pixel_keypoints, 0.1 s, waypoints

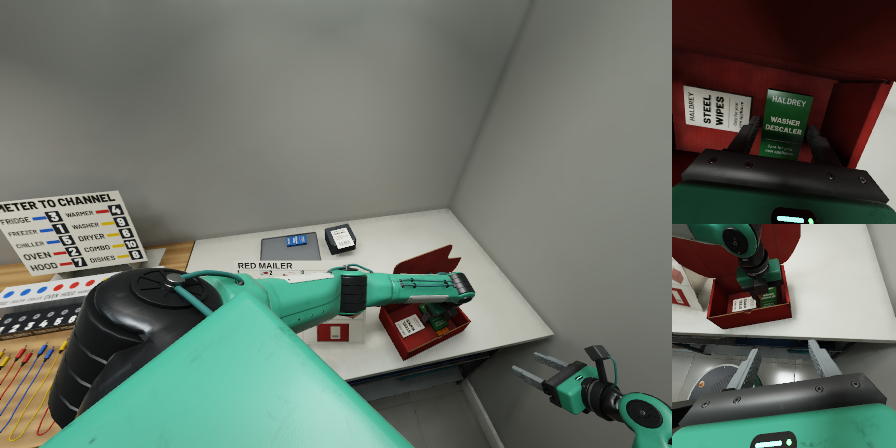R 490 357 611, -28 8 96, 92 -27 29, 70. L 353 329 871, -4 67 74, 92 -26 29, 69. Base. Head 40 42. Camera 861, 0 -74 -68

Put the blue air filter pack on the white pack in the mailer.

R751750500679720500703697500 L614600426610617436589631434 B500500500 E498500
